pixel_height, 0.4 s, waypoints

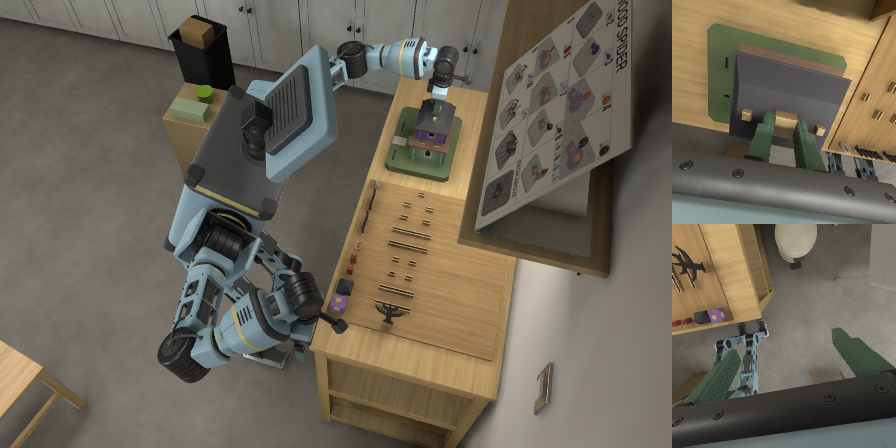R -74 1249 529, 1 100 1, -25 1 -97, 110. L 339 1403 1429, 0 100 1, -29 1 -96, 23. Base. Camera 1634, -1 83 56, 100 1 0

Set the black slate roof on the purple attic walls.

R309333385 L436108230499500501523 B500500500
